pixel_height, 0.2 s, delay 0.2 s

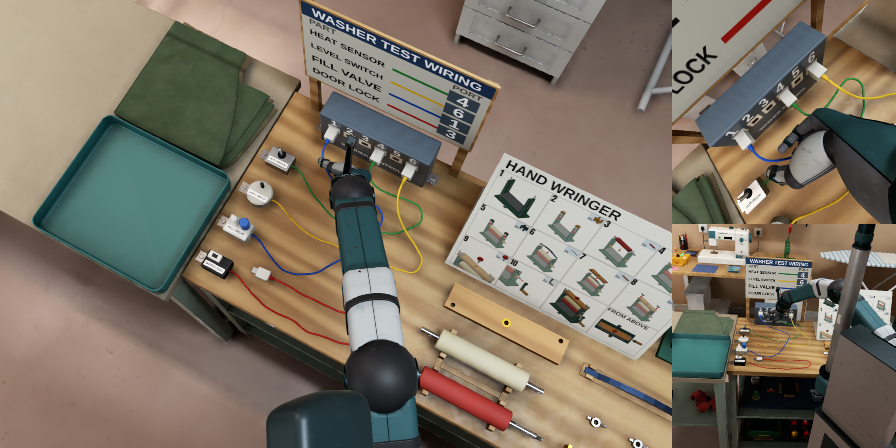R -15 1232 524, -60 55 58, 71 70 7, 13, tips 15 27 124, 16 67 125, 6 44 74. Base. Camera 1337, 0 95 31, 100 0 0

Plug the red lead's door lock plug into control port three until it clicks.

R319177130509445468500t500500500i500500500m500500500 B500500500
